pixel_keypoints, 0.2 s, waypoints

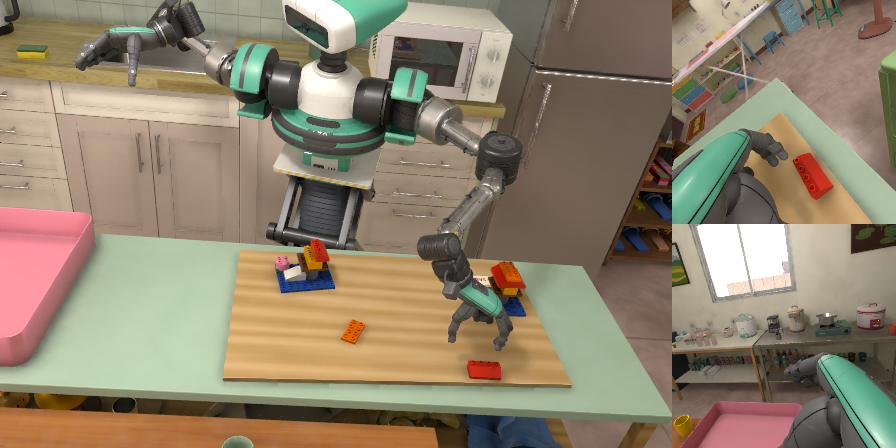R -492 -328 1228, -33 90 -27, -93 -36 -6, 96, tips 15 -12 123, 21 106 124, 4 106 125, -13 107 122, -28 104 102. L 279 231 1148, -8 87 48, -99 -11 4, 75, tips 15 -2 124, 23 -92 125, 6 -92 125, -10 -40 66, -21 -39 60. Base. Camera 1677, 10 -83 -55

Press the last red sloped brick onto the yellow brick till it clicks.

R295203500 L663619488626686491670691497t500500500i500500500m500499500r500500500l500500500 B500500500
